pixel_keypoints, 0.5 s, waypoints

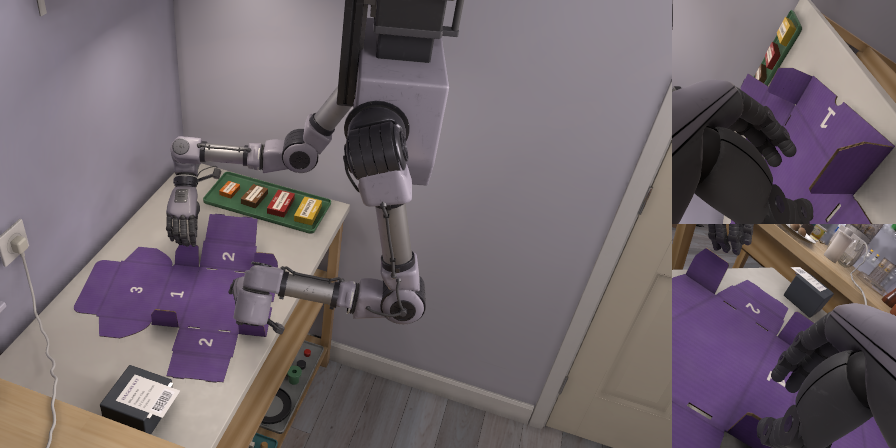R -389 37 1918, 1 89 46, -1 46 -89, 32, tips 15 22 125, 23 70 126, 5 69 126, -13 68 122, -33 70 110. L -224 211 1729, -43 52 74, -24 72 -65, 38, tips 15 -18 125, 23 -71 126, 5 -71 125, -13 -71 122, -33 -72 109. Base. Camera 1380, 7 -77 -64

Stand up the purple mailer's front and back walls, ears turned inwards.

R352459500357513498355524503t500504500i500498500m500499500r500499500l501499500 L425594500405639502410616498t500493500i500504500m500503500r500504500l501504500 B500500500
